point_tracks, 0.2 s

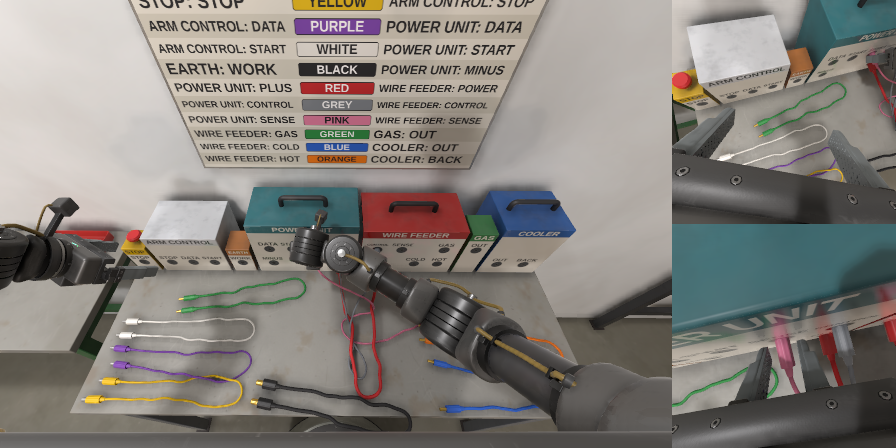R -54 82 812, 0 16 99, 100 1 0, 31. L -416 70 590, 28 12 95, 88 38 -30, 110. Base. Head 0 51. Camera 819, 0 -62 -78
0: (312.0, 249.7, 0.694)
1: (306.3, 252.6, 0.812)
2: (324.7, 252.7, 0.812)
10: (58.9, 257.0, 0.476)
11: (151.0, 271.3, 0.570)
12: (108.1, 244.8, 0.609)
base: (0.000, 0.000, 0.000)
head: (-0.001, 0.897)

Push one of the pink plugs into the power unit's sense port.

0: (312.0, 250.0, 0.693)
1: (306.2, 252.7, 0.812)
2: (324.7, 252.9, 0.812)
10: (58.5, 257.3, 0.475)
11: (150.7, 271.5, 0.570)
12: (107.8, 245.0, 0.609)
